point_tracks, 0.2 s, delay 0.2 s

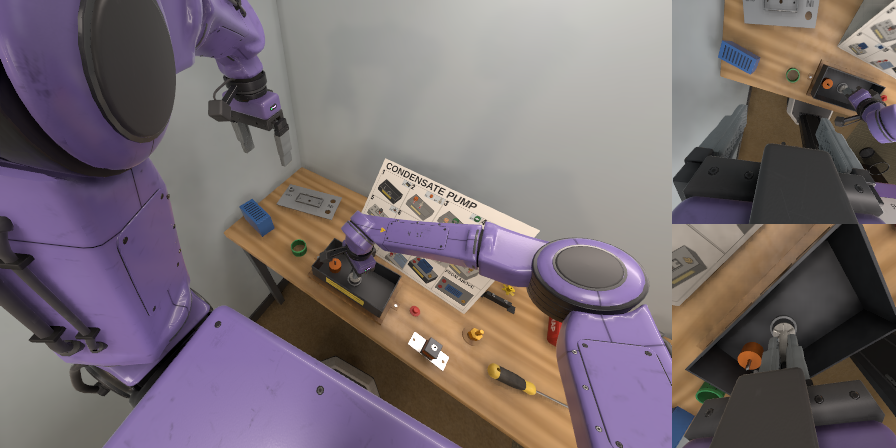R 59 142 669, 0 60 80, 44 72 -54, 11. L -155 -161 498, 0 60 80, 89 36 -27, 94. Base. Camera 688, 0 -60 -80
0: (357.8, 250.1, 0.574)
1: (352.1, 266.1, 0.678)
2: (357.2, 274.9, 0.661)
10: (249.0, 93.3, 0.403)
11: (286.8, 157.9, 0.483)
12: (245.4, 143.9, 0.514)
base: (0.000, 0.000, 0.000)

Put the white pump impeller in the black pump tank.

0: (357.2, 253.5, 0.588)
1: (352.6, 270.2, 0.689)
2: (355.8, 275.8, 0.678)
10: (249.1, 93.3, 0.403)
11: (286.9, 157.9, 0.483)
12: (245.5, 143.9, 0.514)
